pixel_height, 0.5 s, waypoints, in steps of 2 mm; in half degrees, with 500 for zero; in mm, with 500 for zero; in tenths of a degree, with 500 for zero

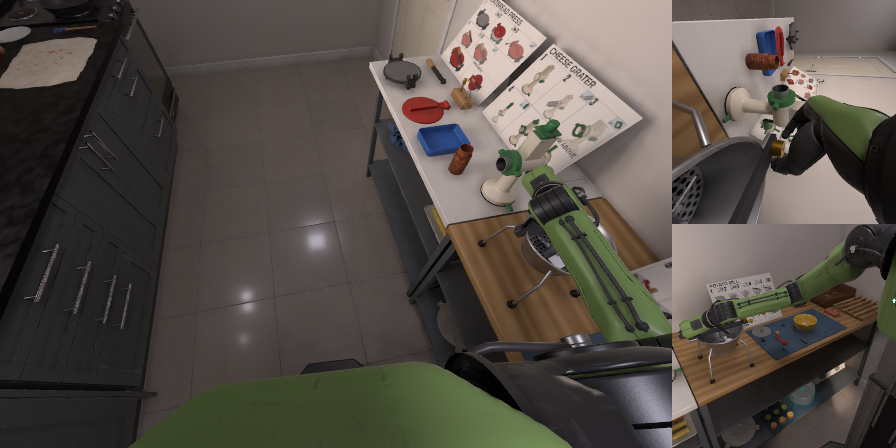R 540 562 439, 79 59 17, -22 0 98, 22, tips 15 21 124, 15 72 125, 7 44 74, -10 40 66. Base. Camera 1633, 0 85 52, 100 0 0

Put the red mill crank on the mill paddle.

R551189552502512505501t500500500i501501501m500500500r500499500 B500500500
